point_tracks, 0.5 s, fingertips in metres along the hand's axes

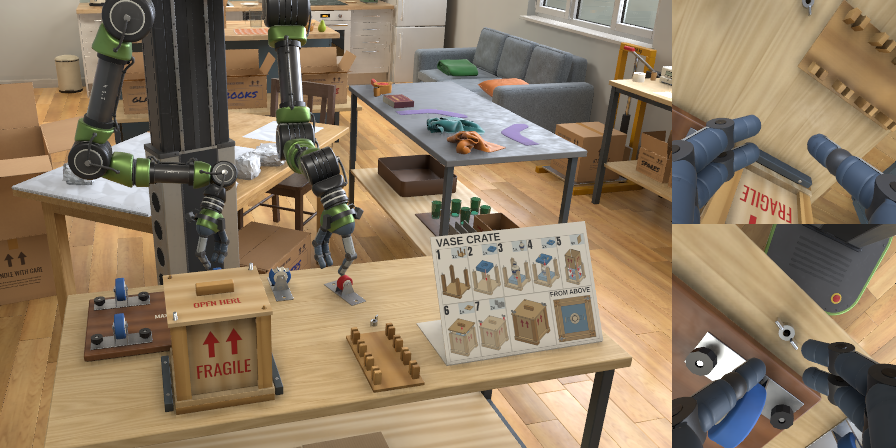R -340 101 1924, -1 92 39, 46 -34 82, 27, tips 0 -22 145, 12 21 147, -12 21 146. L -5 96 1639, -8 93 37, 69 31 -65, 35, tips 0 26 146, 12 -26 147, -12 -26 146. Base. Camera 952, 2 -92 -40
0: (208.9, 219.3, 1.878)
1: (206.4, 262.8, 1.905)
2: (216.6, 256.3, 1.943)
3 thumb: (0.000, -0.022, 0.145)
4 index: (0.012, 0.021, 0.147)
5 middle: (-0.012, 0.021, 0.146)
10: (337.0, 216.4, 1.595)
11: (341.2, 268.1, 1.621)
12: (325.0, 259.9, 1.657)
13 thumb: (0.000, 0.026, 0.146)
14 index: (0.012, -0.026, 0.147)
15 middle: (-0.012, -0.026, 0.146)
base: (0.000, 0.000, 0.000)

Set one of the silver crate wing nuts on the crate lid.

0: (210.4, 227.6, 1.892)
1: (207.7, 270.4, 1.921)
2: (217.8, 263.6, 1.959)
3 thumb: (0.000, -0.023, 0.145)
4 index: (0.012, 0.022, 0.147)
10: (367.9, 251.3, 1.688)
11: (375.2, 298.0, 1.722)
12: (356.1, 291.8, 1.748)
13 thumb: (0.000, 0.027, 0.146)
